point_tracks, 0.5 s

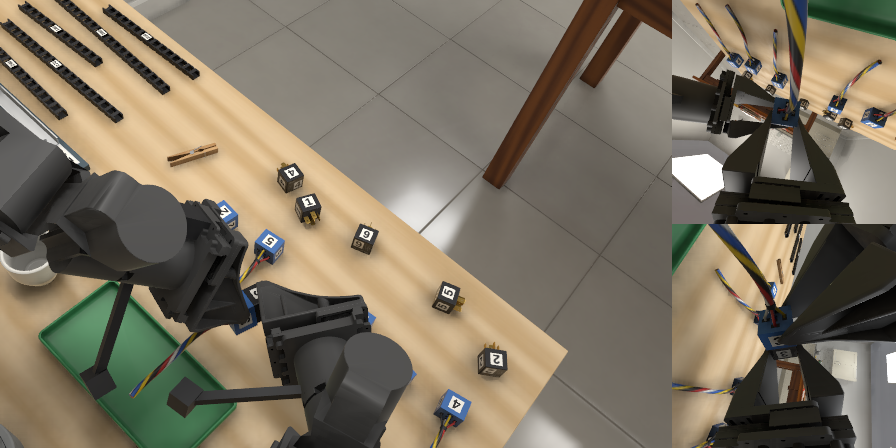R -75 80 646, -22 -62 75, -7 -76 -65, 27. L -107 86 624, 67 20 72, -55 -52 66, 29. Camera 699, 15 -54 -83
0: (281.8, 391.8, 0.556)
1: (267.4, 312.9, 0.661)
2: (261.1, 282.9, 0.631)
10: (124.0, 292.4, 0.539)
11: (220.8, 292.2, 0.641)
12: (241.5, 321.4, 0.608)

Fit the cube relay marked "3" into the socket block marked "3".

0: (281.1, 392.3, 0.555)
1: (266.7, 320.0, 0.667)
2: (257.3, 275.5, 0.622)
10: (124.0, 292.5, 0.538)
11: (222.9, 295.3, 0.637)
12: (239.3, 318.6, 0.611)
